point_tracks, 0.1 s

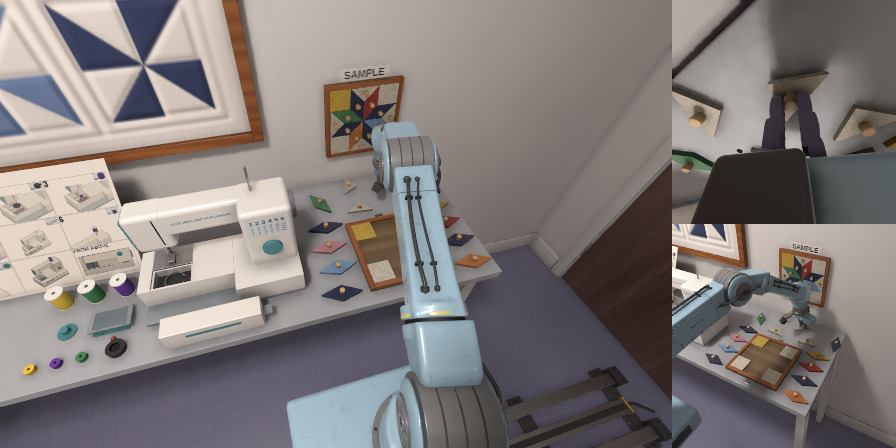R 148 -142 1056, 1 50 86, 100 5 -5, 13. Camera 717, 0 -67 -74
0: (383.6, 156.0, 0.952)
1: (374.3, 180.4, 1.056)
2: (384.2, 180.8, 1.055)

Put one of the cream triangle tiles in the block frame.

0: (384.4, 152.1, 0.937)
1: (375.4, 177.2, 1.041)
2: (384.4, 177.6, 1.040)
